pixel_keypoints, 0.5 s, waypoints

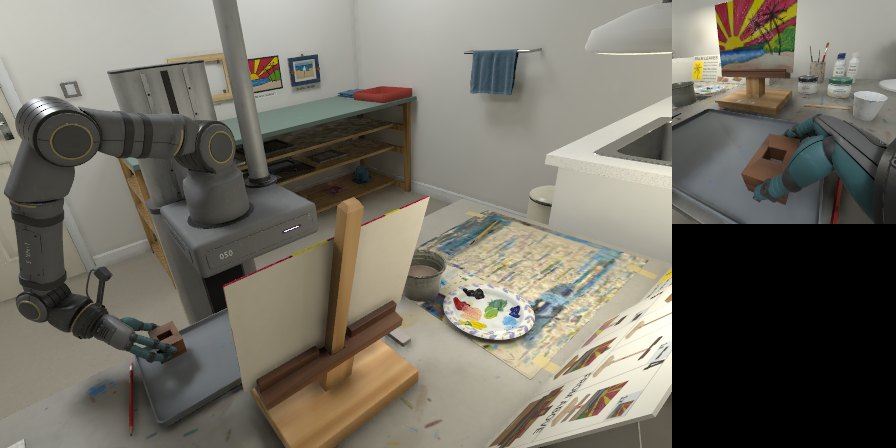R -333 223 728, 66 35 67, 59 31 -74, 67, tips 13 0 105, 18 81 107, 3 77 105. Base. Camera 551, -10 -89 -45

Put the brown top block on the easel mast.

R276562287346572319360606325t500510501i500497501m500494500 B500500500
